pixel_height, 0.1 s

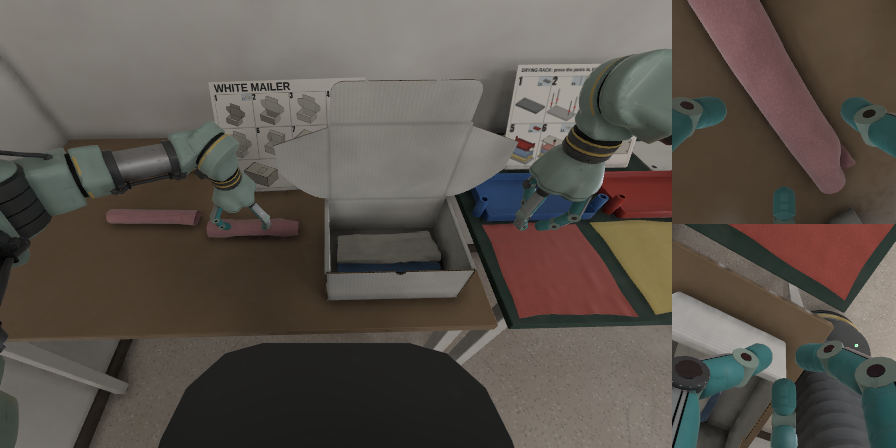R 353 406 348, 0 100 0, 0 0 -100, 20, tips 0 -18 147, 16 9 146, -16 9 146. L -219 544 479, 0 98 21, 0 -21 98, 88, tips 0 52 147, 45 -26 147, -45 -26 147. Base. Head 0 50. Camera 624, 0 77 64, 100 0 0

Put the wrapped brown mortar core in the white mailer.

R529219219500500500499t500499500i500500500m500500500 L247216073499500500501t500500500i500500500m500500500 B500500500
